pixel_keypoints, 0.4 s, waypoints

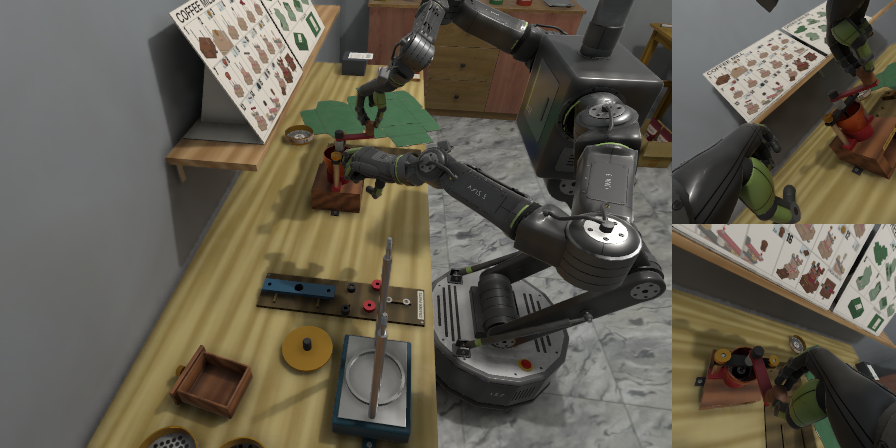R 92 -276 1092, 0 76 66, -77 -42 49, 18, tips 14 29 124, 25 62 125, 6 63 125, -10 43 56, -22 42 50. L 47 -97 931, -40 46 80, 70 71 -5, 33, tips 15 -14 108, 16 -79 110, 6 -44 74, -10 -40 66, -22 -39 60. Base. Camera 760, 0 -75 -66

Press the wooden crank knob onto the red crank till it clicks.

R532274516534341520525338509t501512497i499496499m501495498r500500500l500499501 L545388500526446500512425500t500500500i500500500m500500500r500500500l500500500 B500500500
